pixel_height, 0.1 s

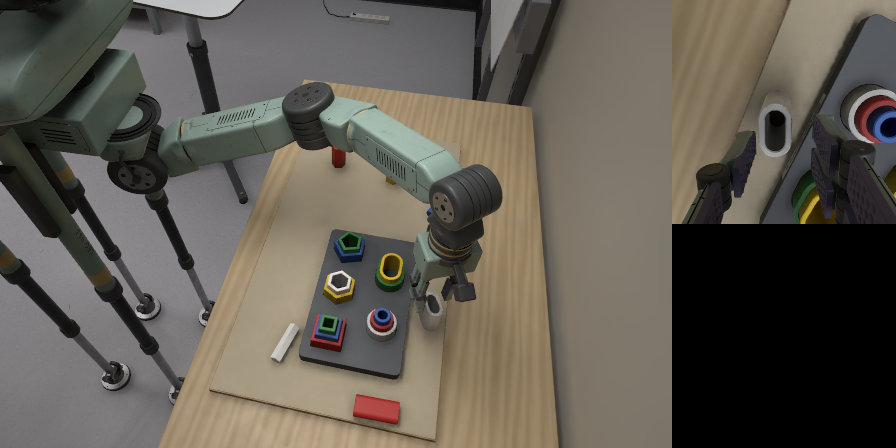R 164 709 408, -1 100 0, -98 -1 -20, 40. Base. Camera 820, 0 79 62, 100 0 0

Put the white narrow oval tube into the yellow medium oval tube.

R435293105500502499500
